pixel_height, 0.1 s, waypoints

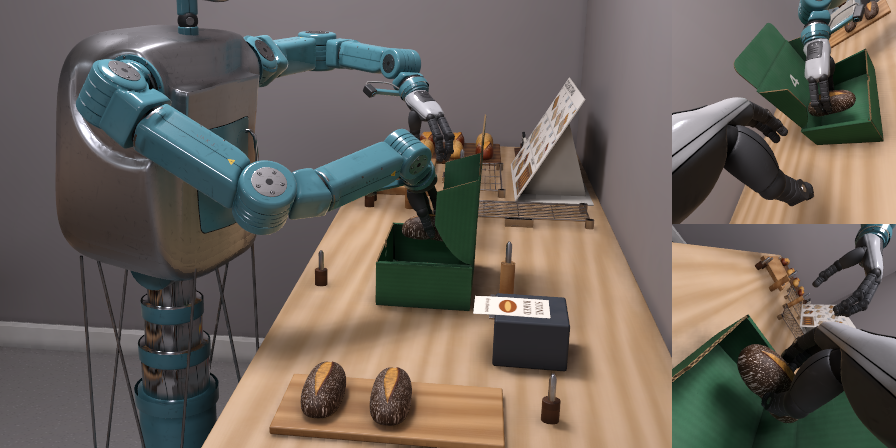R 185 492 1680, 31 94 15, 17 -21 96, 36, tips 15 20 124, 21 71 125, 4 72 125. L 196 395 1862, 9 98 -15, -49 18 86, 70, tips 15 -4 124, 21 -89 125, 4 -89 125. Base. Camera 593, 0 28 96, 100 0 0

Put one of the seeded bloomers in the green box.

R434245056500508500497t500502500i500499499m500499500 L429154197500500500501t499499501i500500500m500500500 B500500500
